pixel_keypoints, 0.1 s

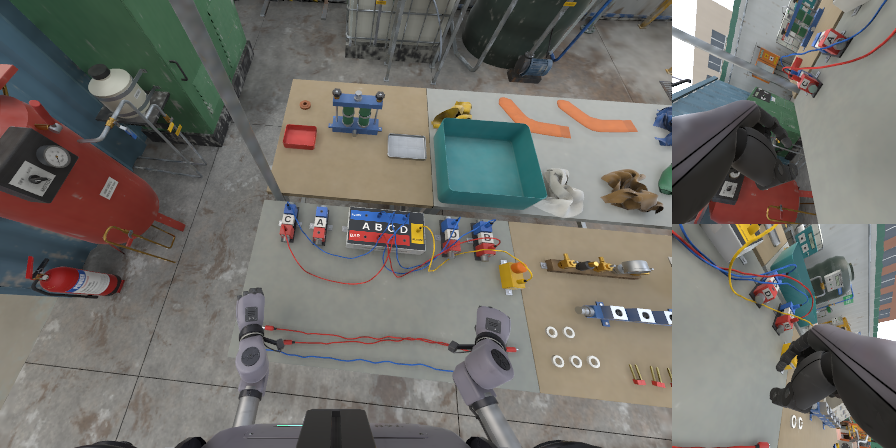R 466 306 713, 49 39 78, 28 -92 28, 13, tips 15 27 125, 22 66 126, 5 44 74, -11 40 66, -27 37 59. L -277 248 761, -46 1 89, -9 99 -5, 13, tips 15 -27 124, 22 -66 125, 5 -43 74, -11 -40 66, -27 -38 59. Base. Head 0 69. Camera 893, 0 -36 -93

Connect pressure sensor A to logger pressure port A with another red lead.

R647666519652677505654657504t500500500i500500500m500500500r500500500l499500500 L430647504420630496421621496t500500500i500500500m500500500r500500499l500500500 B500500500
